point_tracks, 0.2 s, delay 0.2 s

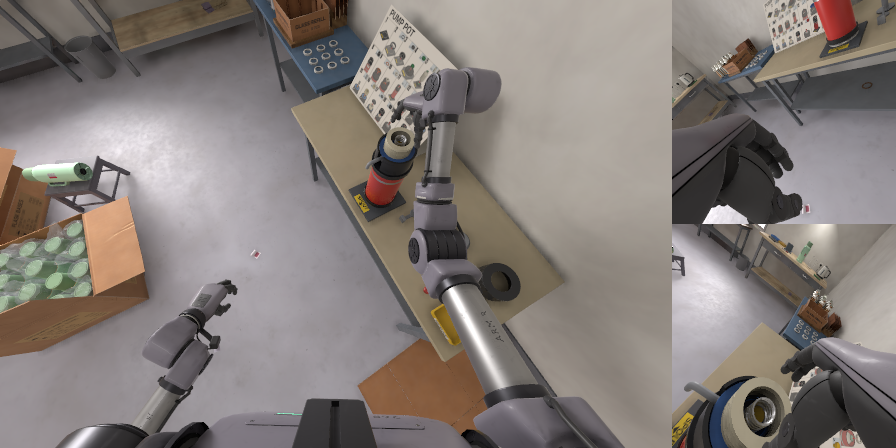R 204 -271 648, 0 34 94, -46 -84 30, 94, tips 15 -8 124, 25 101 126, 5 101 125, -11 40 66, -27 38 59. L -338 238 713, 0 34 94, -17 93 -34, 26, tips 15 -26 124, 22 -67 125, 5 -68 125, -11 -40 66, -27 -38 60. Base. Camera 924, 0 -35 -94
0: (420.5, 92.4, 0.535)
1: (416.8, 143.7, 0.630)
2: (394.9, 115.7, 0.665)
3: (0.015, -0.008, 0.124)
4: (0.025, 0.101, 0.126)
5: (0.005, 0.101, 0.125)
6: (-0.011, 0.040, 0.066)
7: (-0.027, 0.038, 0.059)
10: (208.8, 296.6, 0.600)
11: (226.3, 305.5, 0.705)
12: (231.1, 290.4, 0.721)
13: (0.015, -0.026, 0.124)
14: (0.022, -0.067, 0.125)
15: (0.005, -0.068, 0.125)
16: (-0.011, -0.040, 0.066)
17: (-0.027, -0.038, 0.060)
base: (0.000, 0.000, 0.000)

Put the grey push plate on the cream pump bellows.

0: (455.2, 95.0, 0.539)
1: (443.1, 144.7, 0.636)
2: (426.2, 118.5, 0.668)
3: (0.015, 0.004, 0.125)
4: (0.025, 0.095, 0.126)
5: (0.005, 0.094, 0.125)
6: (-0.012, 0.041, 0.065)
7: (-0.027, 0.037, 0.059)
10: (209.2, 296.6, 0.600)
11: (226.6, 305.5, 0.705)
12: (231.5, 290.4, 0.721)
13: (0.015, -0.027, 0.124)
14: (0.023, -0.067, 0.125)
